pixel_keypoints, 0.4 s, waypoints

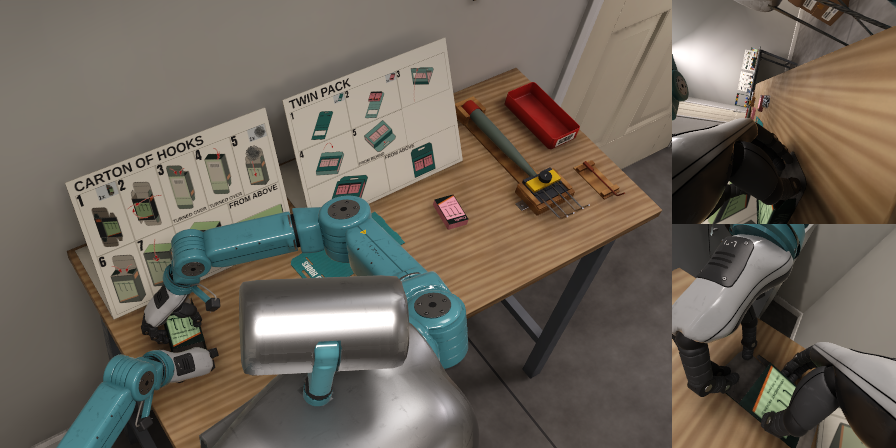R -302 204 1756, 23 50 83, -92 40 2, 53, tips 14 15 124, 21 82 125, 5 84 125. L -276 269 1726, -18 12 98, -95 26 -20, 21, tips 14 -29 124, 21 -64 125, 4 -66 125. Base. Camera 1567, 9 -61 -79

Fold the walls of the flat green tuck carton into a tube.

R313620501351652500329666501t502514498i500487499m500493500 L357711501343714501367704501t501503501i500497501m500500500 B499501500
